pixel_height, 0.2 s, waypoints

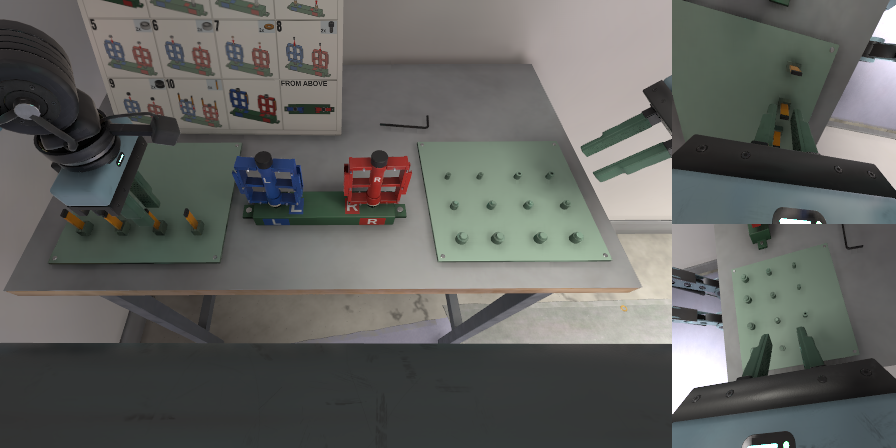R 370 348 303, -62 79 0, -1 0 100, 36. L -269 386 245, -1 100 0, 0 0 -100, 21. Base. Head 0 60. Camera 443, 0 87 50, 100 0 0

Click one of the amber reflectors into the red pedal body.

R598159095500499500500 L145209056500500501479 B499500500 E500500
